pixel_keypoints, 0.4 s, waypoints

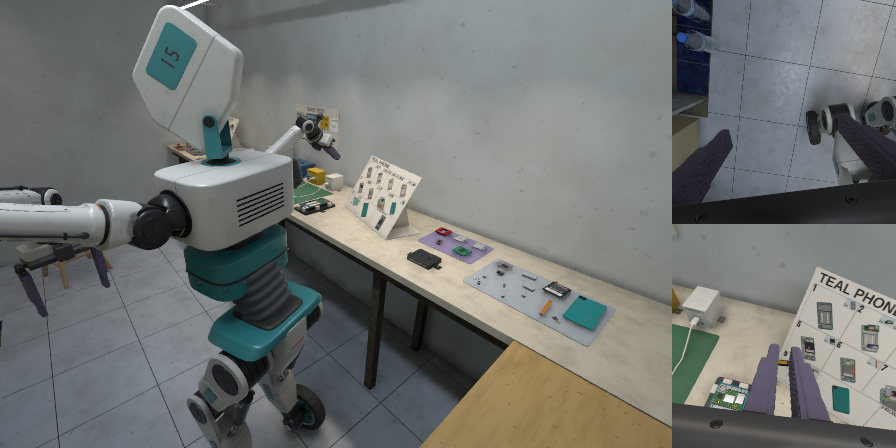R 0 -325 1548, 50 35 79, 74 29 -60, 13. L -666 184 827, -3 91 42, 52 -35 78, 128. Base. Camera 1446, 2 -91 -42

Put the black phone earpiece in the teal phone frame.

R468412561481430551484431556 B500500500
